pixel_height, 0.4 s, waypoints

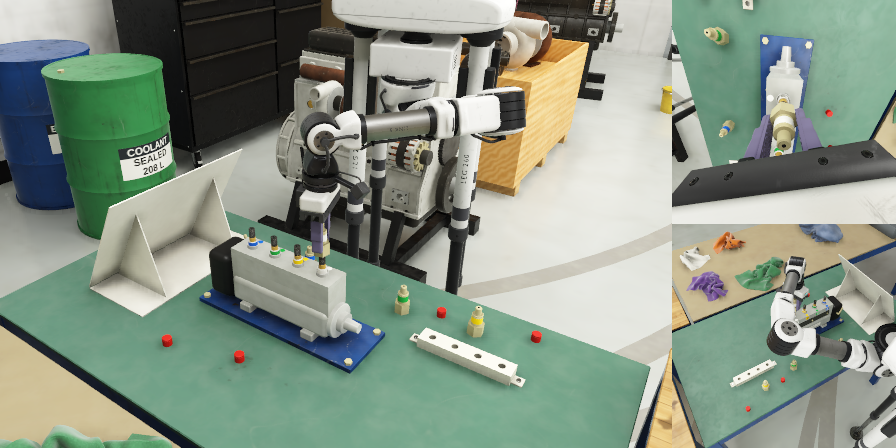R -24 576 968, 0 100 1, -28 0 -96, 32. Base. Camera 809, 1 48 87, 100 -1 0

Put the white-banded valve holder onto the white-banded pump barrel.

R321245223500500500469
